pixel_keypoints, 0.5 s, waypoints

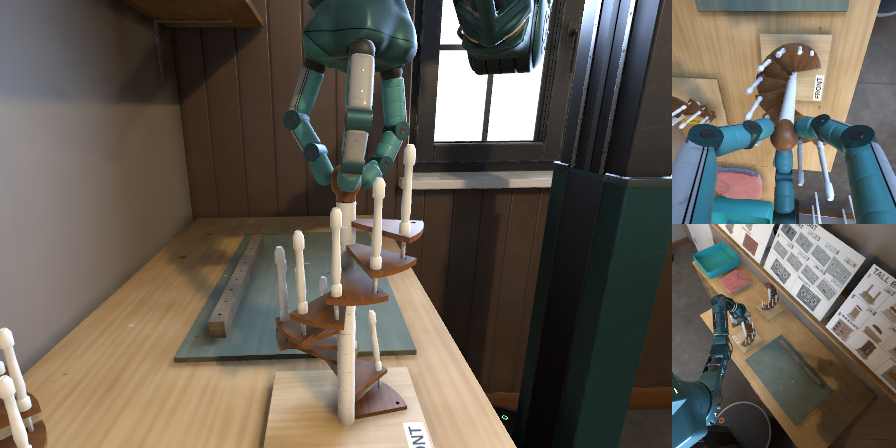R 9 -45 346, -8 98 18, 89 16 -42, 25, tips 0 -20 150, 18 10 150, -19 11 151. Base. Camera 337, -1 -96 -28

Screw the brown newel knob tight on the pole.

R504211509494425452522423546t500501500i497499499m503498499 B500500500
